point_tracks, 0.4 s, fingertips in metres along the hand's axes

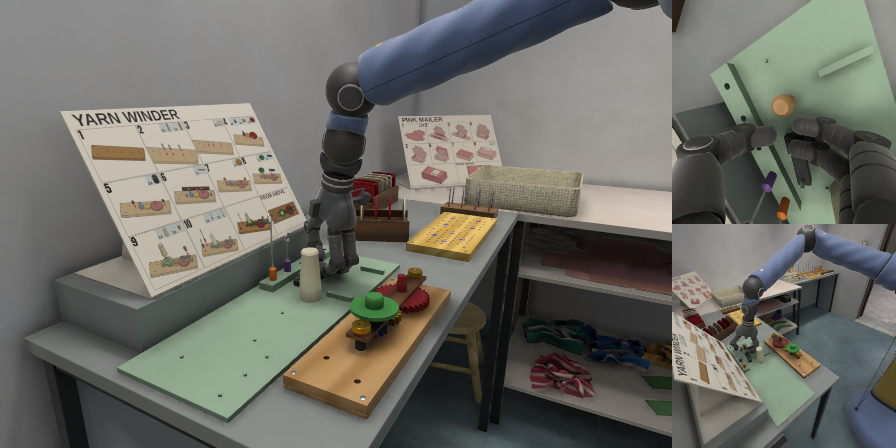R -25 82 919, -15 85 50, 51 50 -70, 15, tips 0 -20 159, 15 18 160, -15 17 159. Base. Camera 373, 0 -96 -29
0: (331.4, 212.4, 0.859)
1: (319.0, 258.1, 0.931)
2: (327.3, 267.6, 0.907)
3 thumb: (0.000, -0.020, 0.159)
4 index: (0.015, 0.018, 0.160)
5 middle: (-0.015, 0.017, 0.159)
base: (0.000, 0.000, 0.000)

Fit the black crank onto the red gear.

0: (333.5, 214.6, 0.854)
1: (324.1, 259.2, 0.931)
2: (330.8, 270.3, 0.902)
5 middle: (-0.015, 0.024, 0.163)
